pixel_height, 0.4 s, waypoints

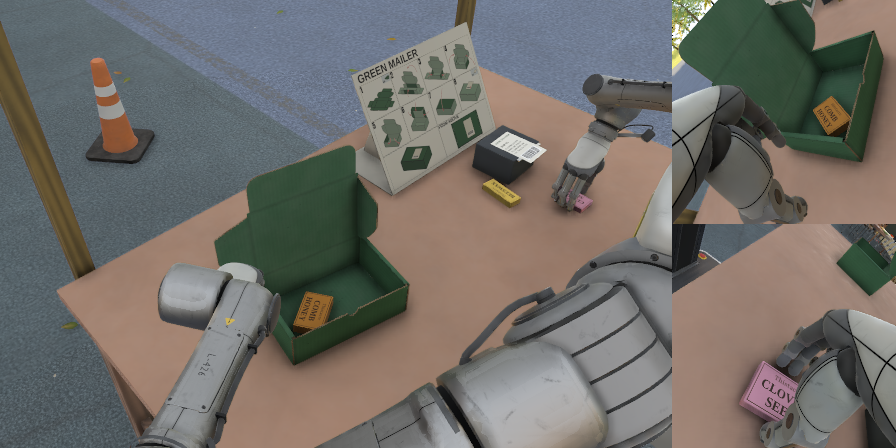R 573 917 1110, 0 100 0, -74 0 -68, 62, tips 12 11 134, 25 90 136, 7 89 135, -12 89 131. L -140 765 616, -4 99 10, -24 9 -97, 39, tips 12 -13 134, 16 -89 136, 7 -47 80, -11 -44 71. Base. Camera 938, 0 67 74, 100 0 0

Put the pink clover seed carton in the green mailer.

R575197017500500500488t501506500i500493500m500492500r500492500 L246319172500500500500t500499500i500500500m500500500r500500500 B500500500
